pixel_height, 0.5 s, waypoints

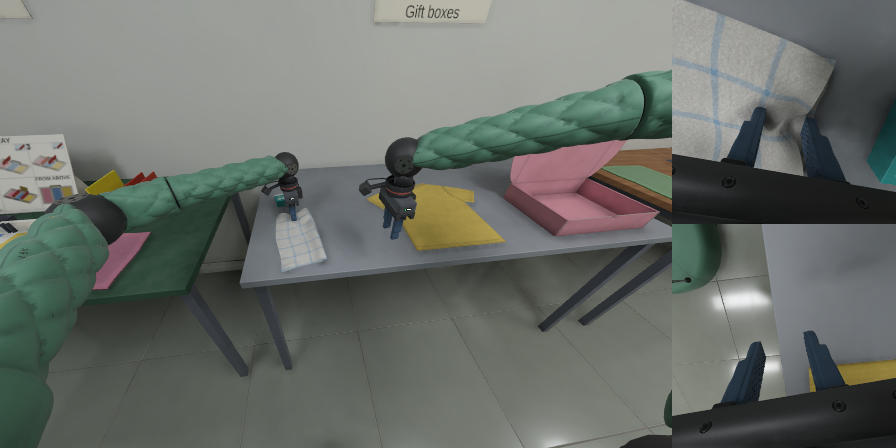R 154 407 484, 0 100 0, -25 0 97, 40. L -172 533 724, 0 100 -2, -29 2 96, 37. Base. Camera 548, 0 63 78, 100 0 0

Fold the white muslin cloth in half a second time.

R390228141 L292215009500500500497 B500501500
